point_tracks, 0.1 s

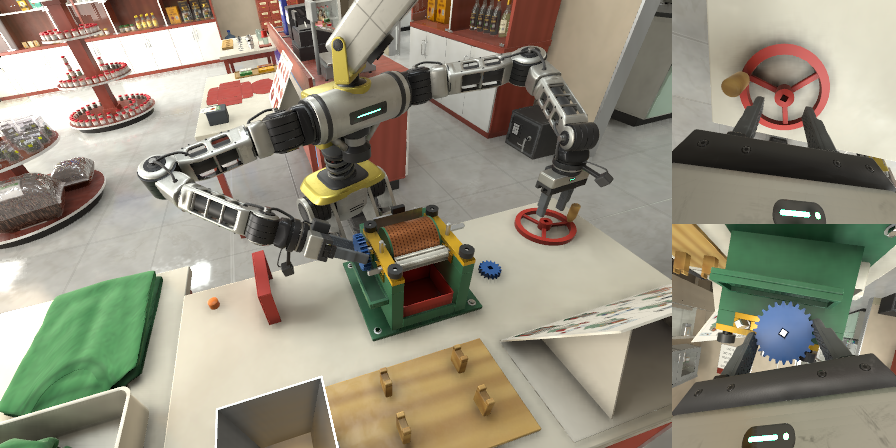R 46 60 719, 93 25 25, -19 -24 95, 76. L 584 -42 891, 11 77 63, -95 27 -17, 54. Base. Camera 661, -11 -77 -63
0: (303.4, 237.1, 0.688)
1: (361.8, 257.9, 0.673)
2: (350.8, 243.8, 0.764)
10: (564.9, 169.1, 0.815)
11: (538.6, 211.3, 0.884)
12: (561.3, 204.1, 0.897)
base: (0.000, 0.000, 0.000)

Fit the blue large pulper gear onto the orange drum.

0: (306.0, 236.2, 0.688)
1: (363.8, 256.1, 0.678)
2: (353.7, 243.6, 0.759)
10: (564.8, 169.1, 0.815)
11: (538.6, 211.3, 0.884)
12: (561.2, 204.1, 0.897)
